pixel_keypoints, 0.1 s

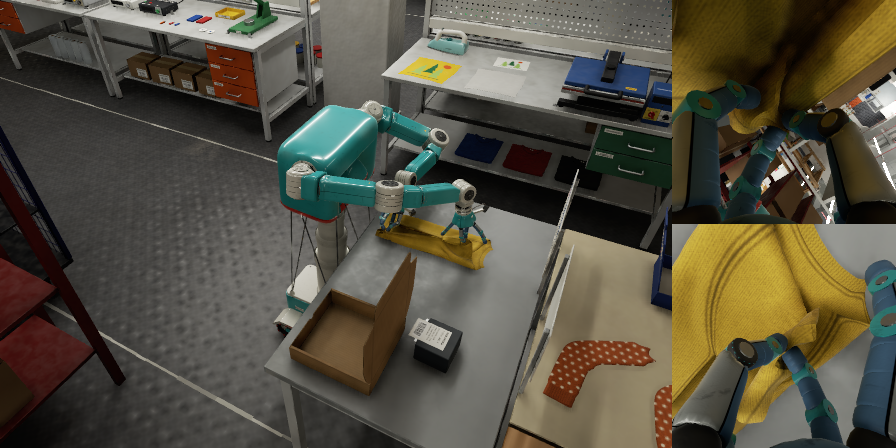R 485 54 1822, 18 79 58, -48 59 -65, 0, tips 0 -5 124, 75 0 122, 0 8 124, -85 0 117. L 197 16 1905, -39 91 -15, 88 31 -37, 1, tips 0 7 122, 32 0 123, 0 -7 122, -76 0 121. Base. Camera 2131, -3 -75 -66

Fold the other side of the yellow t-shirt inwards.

R626481509628517508627521508t500534469i500500500m500456451r500500500 L560464503550505503548503501t500471474i500500500m500539457r500500500 B500500500
